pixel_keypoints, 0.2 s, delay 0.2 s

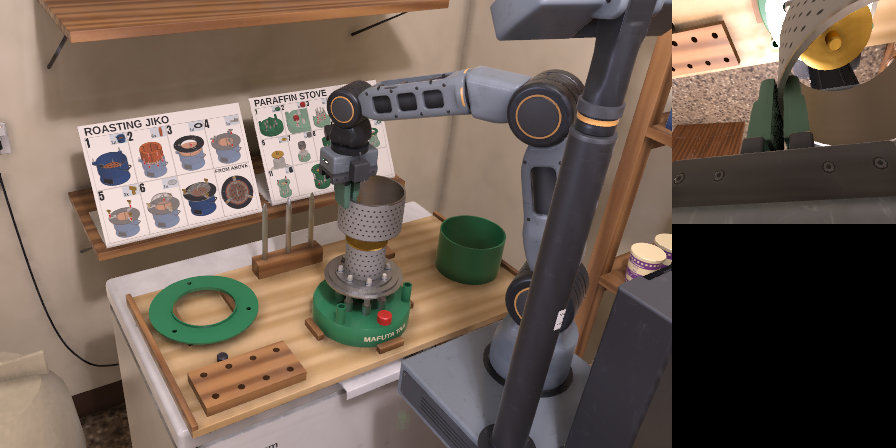R 19 -50 1247, -6 86 52, 86 -22 46, 5. Base. Camera 925, 5 -86 -52

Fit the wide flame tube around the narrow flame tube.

R508430527500514527508510525 B500500500
